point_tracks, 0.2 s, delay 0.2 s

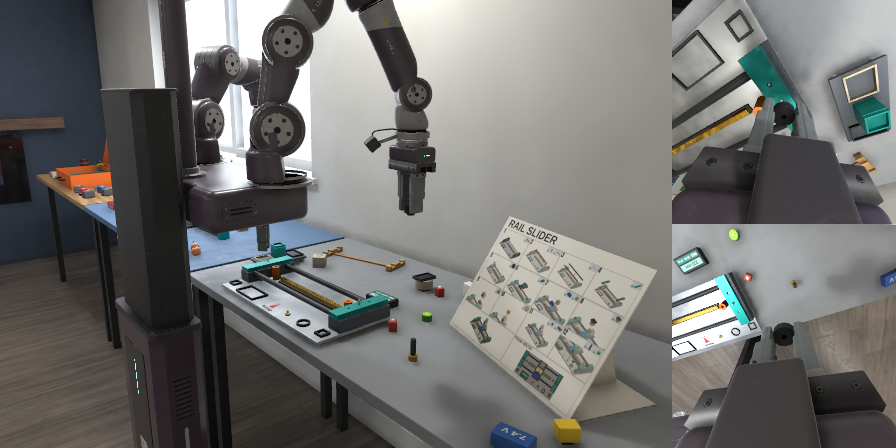R 154 -38 1104, 2 97 25, 49 21 -85, 25. L -219 65 1619, 1 97 24, 7 -24 97, 26. Base. Camera 567, -1 -97 -24
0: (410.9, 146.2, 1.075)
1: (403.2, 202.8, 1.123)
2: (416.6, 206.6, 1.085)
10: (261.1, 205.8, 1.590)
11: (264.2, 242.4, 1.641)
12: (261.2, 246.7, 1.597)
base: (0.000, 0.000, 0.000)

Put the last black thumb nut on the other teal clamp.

0: (383.6, 178.1, 1.105)
1: (378.3, 233.7, 1.137)
2: (387.6, 234.5, 1.131)
10: (264.4, 209.6, 1.594)
11: (266.2, 247.3, 1.633)
12: (266.3, 249.1, 1.614)
